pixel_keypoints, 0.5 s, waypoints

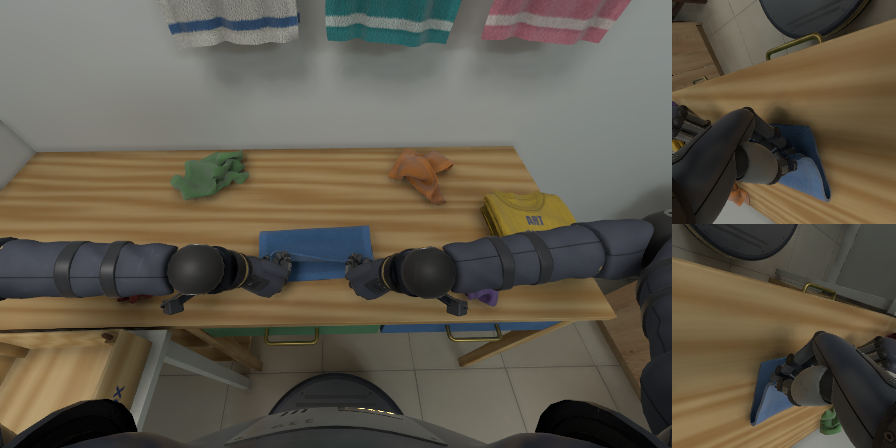R 73 89 603, -1 -33 94, -64 73 25, 0, tips 15 47 123, 23 51 126, 5 46 124, -13 47 121, -28 49 109. L -145 85 608, -2 -32 95, -65 -71 -26, 0, tips 16 -38 125, 22 -53 126, 4 -51 125, -12 -47 122, -28 -49 109. Base. Head 0 54. Camera 1357, 0 -58 -81

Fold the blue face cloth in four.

R540613513536559509528571512t504524487i495480491m500494497r500500500l500501500 L420608512430557509437566509t502466484i497517492m501508496r500500500l500499500 B500500500
